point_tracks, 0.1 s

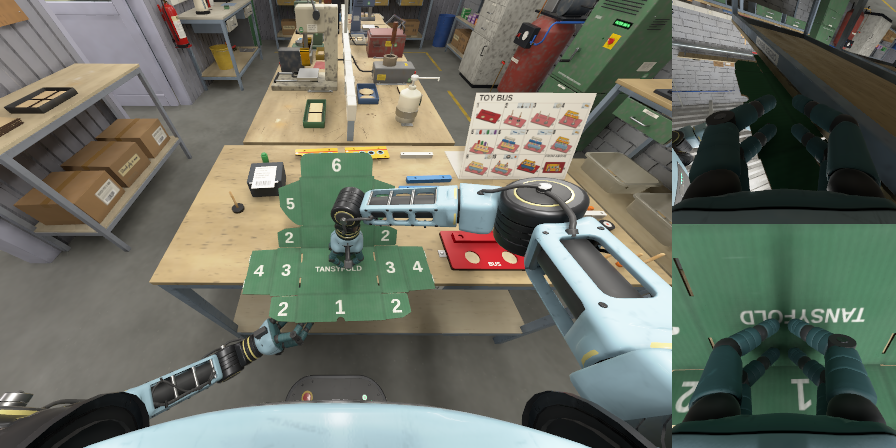R 27 101 655, 0 62 79, -100 1 -1, 8, tips 19 -12 131, 19 12 131, -19 12 131, -19 -13 131. L -86 253 610, 87 -47 17, -43 -52 74, 16, tips 19 16 131, 19 -16 131, -19 -16 131, -19 17 131. Base. Head 0 52. Camera 1444, 0 -62 -78
0: (346.2, 233.6, 0.561)
1: (349.2, 257.4, 0.655)
2: (339.6, 257.5, 0.655)
3: (0.019, -0.012, 0.131)
4: (0.019, 0.012, 0.131)
5: (-0.019, 0.012, 0.131)
6: (-0.019, -0.013, 0.131)
10: (262.7, 340.2, 0.590)
11: (301.2, 310.4, 0.624)
12: (305.4, 321.3, 0.597)
13: (0.019, 0.016, 0.131)
14: (0.019, -0.016, 0.131)
15: (-0.019, -0.016, 0.131)
16: (-0.019, 0.017, 0.131)
base: (0.000, 0.000, 0.000)
head: (-0.002, 0.902)

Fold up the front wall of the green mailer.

0: (347.0, 236.2, 0.569)
1: (350.7, 259.4, 0.663)
2: (339.9, 259.5, 0.663)
3: (0.020, -0.016, 0.132)
4: (0.019, 0.012, 0.132)
5: (-0.019, 0.012, 0.132)
6: (-0.019, -0.015, 0.132)
10: (262.2, 341.8, 0.580)
11: (300.9, 310.6, 0.614)
12: (305.2, 321.4, 0.587)
14: (0.019, -0.016, 0.130)
16: (-0.019, 0.017, 0.130)
head: (-0.003, 0.902)
